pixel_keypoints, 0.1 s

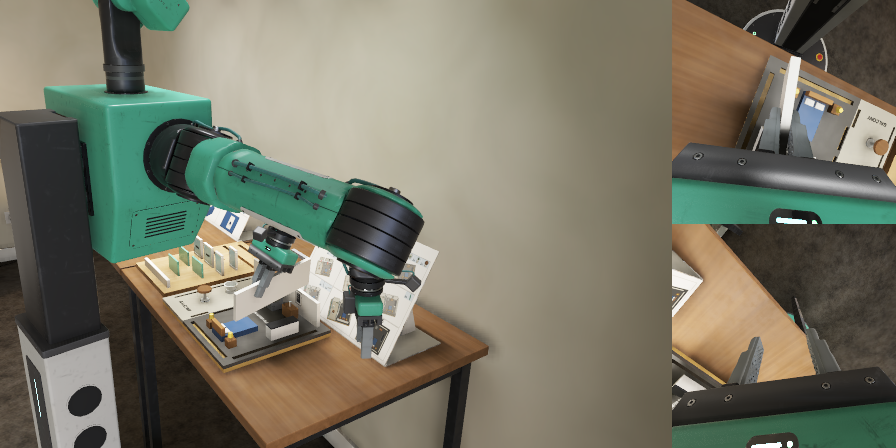R 56 243 1132, -3 94 33, 10 34 -94, 52. L -186 156 1307, -41 90 12, -72 -40 56, 10. Base. Camera 757, 3 -94 -33

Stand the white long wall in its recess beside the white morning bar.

R529597500 L443557486419620490424627492 B500500500
